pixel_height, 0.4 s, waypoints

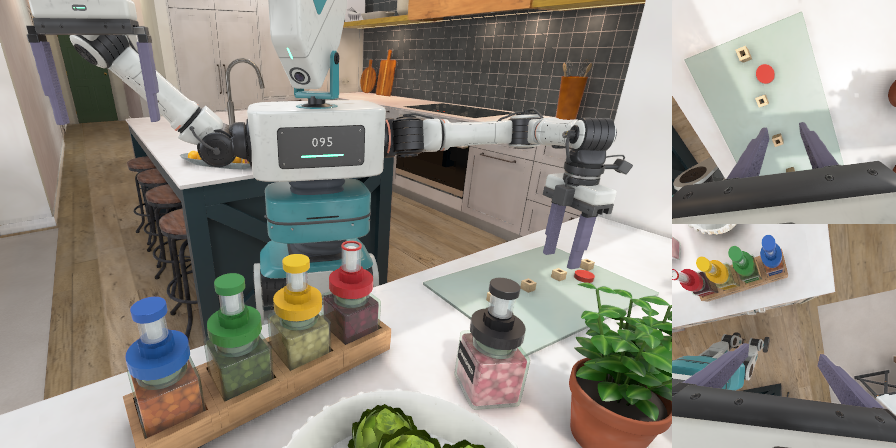R -368 91 669, 0 100 0, -98 0 -18, 128. L 485 402 772, -1 100 0, 28 0 -96, 57. Base. Camera 500, 0 39 92, 100 0 0

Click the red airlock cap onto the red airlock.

R108114409500500500500 L591257059500496500500 B500500500
